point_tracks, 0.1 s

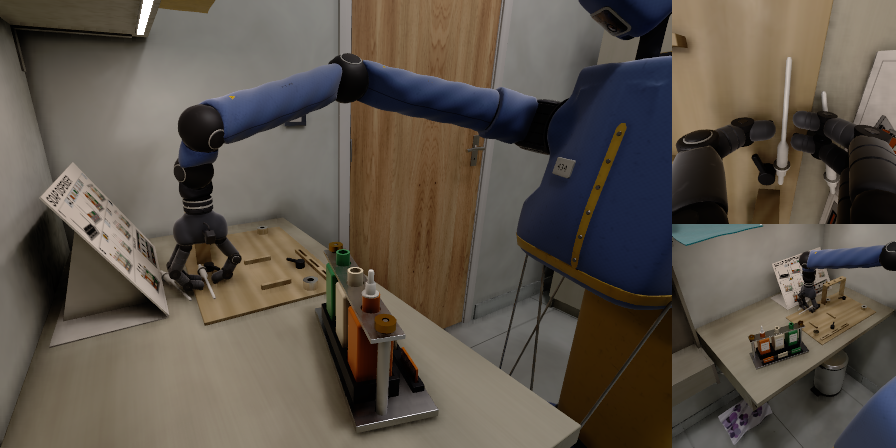R -297 138 830, -2 94 34, -87 15 -47, 18, tips 0 -21 158, 15 19 160, -15 19 160. Base. Camera 401, 0 -95 -31
0: (200.7, 234.3, 0.789)
1: (214.8, 280.7, 0.839)
2: (197.6, 284.5, 0.821)
3: (0.000, -0.021, 0.158)
4: (0.015, 0.019, 0.160)
5: (-0.015, 0.019, 0.160)
base: (0.000, 0.000, 0.000)

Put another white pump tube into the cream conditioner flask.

0: (200.9, 234.6, 0.790)
1: (214.6, 281.1, 0.839)
2: (198.1, 284.8, 0.822)
3: (0.000, -0.019, 0.158)
4: (0.015, 0.017, 0.160)
5: (-0.015, 0.017, 0.160)
